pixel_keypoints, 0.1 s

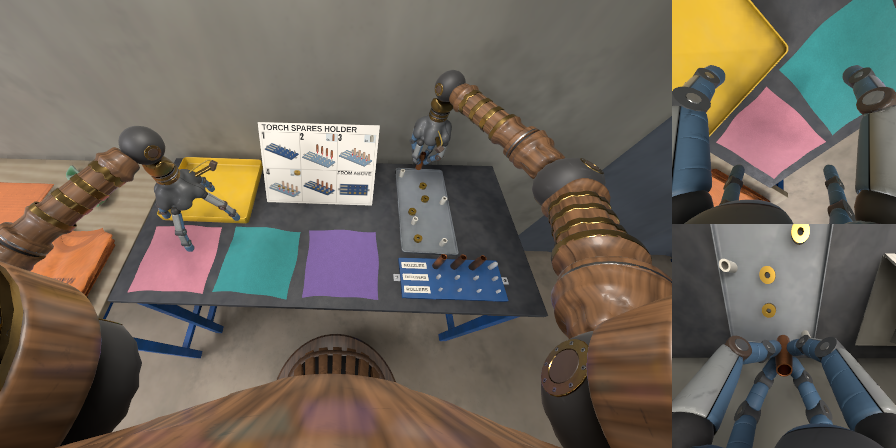R 330 -255 987, 0 51 86, -68 -63 37, 17, tips 0 -19 179, 19 0 179, -1 17 179, -18 0 178. L -424 -27 807, 0 51 86, 100 3 -2, 195, tips 0 110 179, 110 0 179, 0 -110 179, -110 0 179. Base. Camera 847, 0 -51 -86

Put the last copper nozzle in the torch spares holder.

R600370480592409484588405479t500515492i477500487m502476485r521499487 L345450499399487499331484499 B500500500
